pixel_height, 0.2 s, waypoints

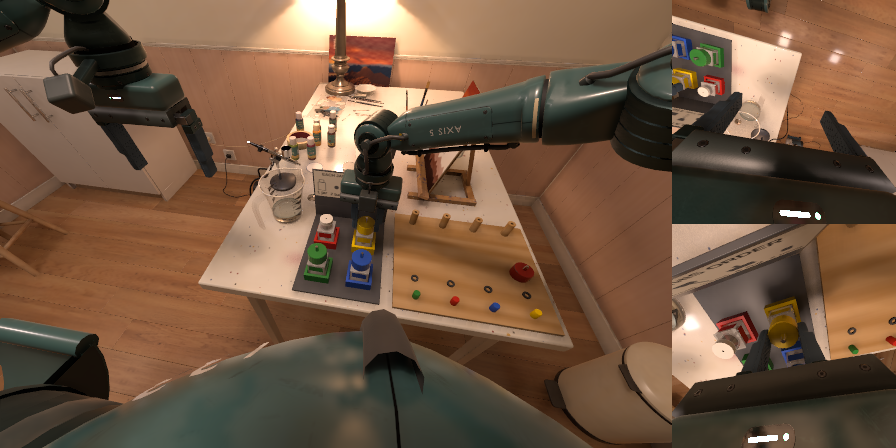R 67 406 371, 0 100 0, 97 0 -24, 38. L -252 222 327, 0 100 0, -99 0 16, 110. Base. Camera 493, 0 74 67, 100 0 0

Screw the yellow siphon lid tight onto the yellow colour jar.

R365222086500558499492 L172163270 B500500500
